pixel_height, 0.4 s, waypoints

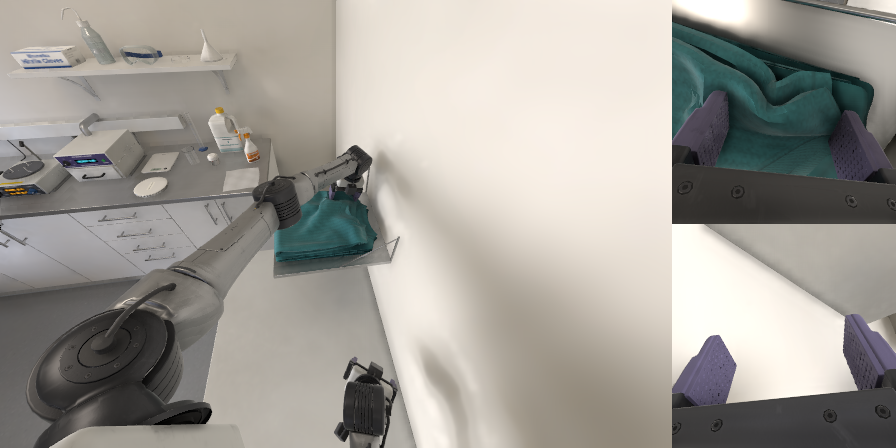R 91 697 86, 21 90 38, -88 0 48, 94. L 29 581 659, -24 97 9, 96 22 18, 88. Base. Head 54 49. Camera 989, 0 75 66, 100 0 0

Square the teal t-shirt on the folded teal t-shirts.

R370376292 L344195406500500500506 B500500500
